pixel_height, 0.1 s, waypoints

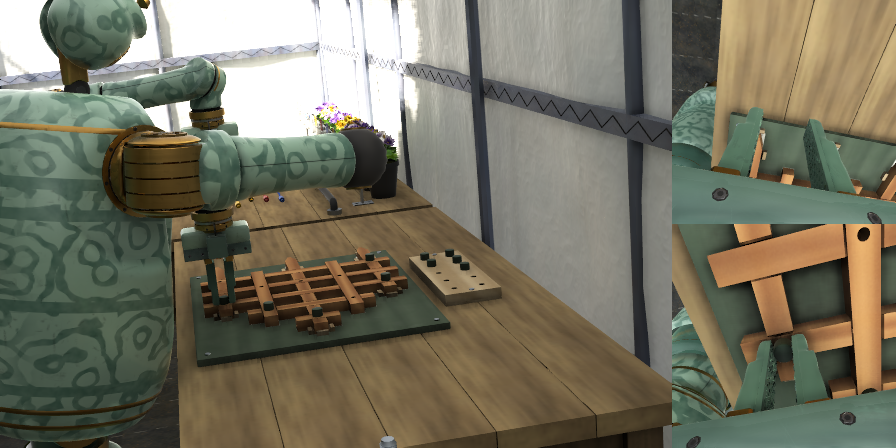R -240 484 1642, 0 100 1, 99 0 17, 15. L -275 358 1991, 0 100 1, 99 0 15, 37. Base. Camera 515, -2 23 97, 99 10 0

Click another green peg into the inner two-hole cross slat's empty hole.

R223295031500499500516 L216185157500500500500 B500501500
